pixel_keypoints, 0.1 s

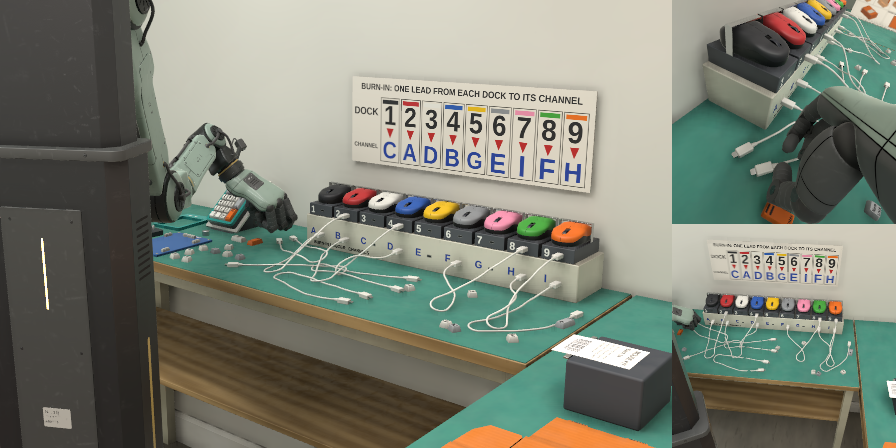R -144 14 2071, 16 83 54, 85 16 -51, 6, tips 22 38 128, 24 74 130, 8 52 90, -13 49 80. Base. Camera 552, 0 -97 -24

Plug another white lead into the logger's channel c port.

R431452506435513507447517506t500496500i499504500m500500499r500500500 B500500500
